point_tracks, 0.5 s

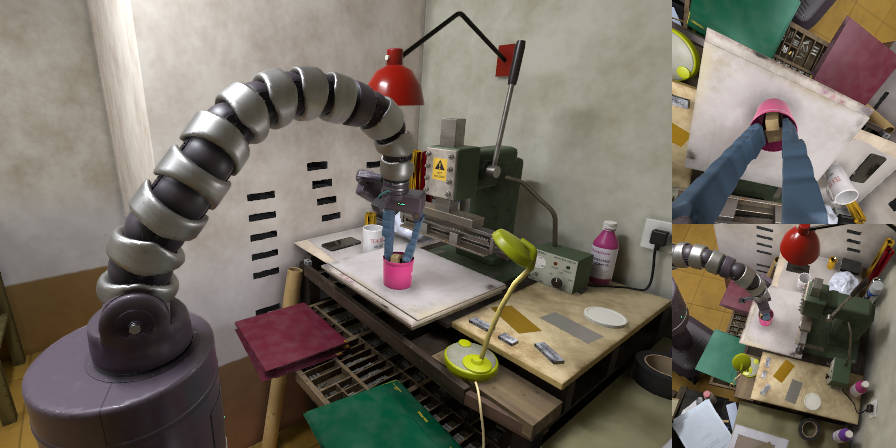R 147 81 1021, 1 90 44, -92 -17 36, 32. Camera 594, -1 -95 -30
0: (393.1, 212.3, 0.968)
1: (400.2, 255.5, 1.011)
2: (381.0, 251.6, 1.030)

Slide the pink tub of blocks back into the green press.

0: (392.9, 206.1, 0.964)
1: (400.1, 249.7, 1.007)
2: (380.8, 246.0, 1.026)
